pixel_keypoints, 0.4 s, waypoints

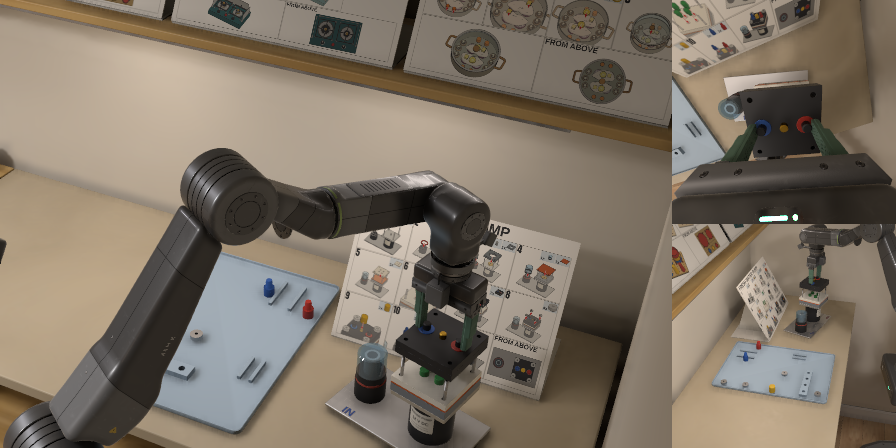R 175 173 1515, -3 83 55, 77 37 -51, 77. Base. Camera 1219, 4 -83 -56

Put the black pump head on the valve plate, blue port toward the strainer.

R613570500584642499629676502 B500500500
